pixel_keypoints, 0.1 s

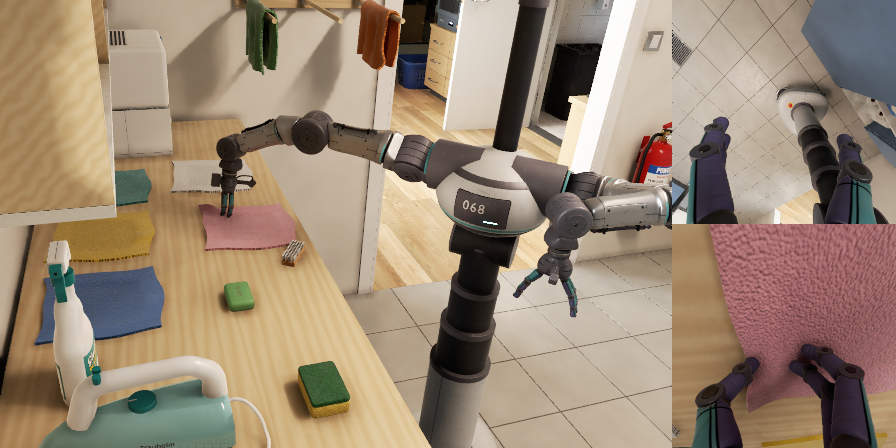R -286 -34 1575, -18 90 40, 30 43 -85, 28, tips 0 -25 96, 8 19 97, -8 9 97. L 372 138 1089, -6 88 47, -89 -26 37, 83, tips 0 50 96, 8 -49 97, -8 -49 97. Camera 740, 6 -88 -47

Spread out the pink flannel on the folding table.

R394417503388477500390487505t500504500i500494500m500495498 L722526500677601500736626500
